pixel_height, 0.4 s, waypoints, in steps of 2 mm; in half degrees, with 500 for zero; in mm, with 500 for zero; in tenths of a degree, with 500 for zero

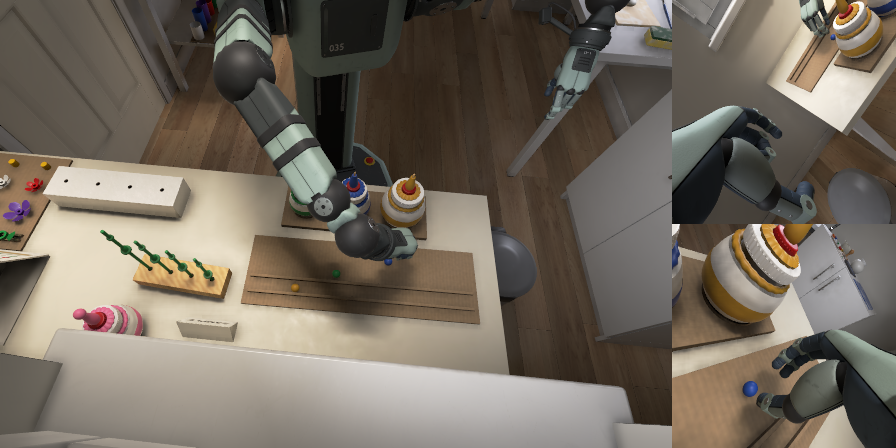R 131 667 285, 1 100 -1, 93 -1 37, 28, tips 13 19 104, 20 60 105, 5 60 105, -9 34 55. L 453 517 557, 0 100 0, 27 0 96, 38, tips 13 -5 95, 13 -74 96, 5 -37 62, -8 -34 55. Base. Camera 1478, 2 88 47, 100 -2 0

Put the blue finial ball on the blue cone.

R388260384501501500501t500500500i500500500m500500500r500500500 L546105481500500500501t500500500i500500501m500500500r500500500 B500500500
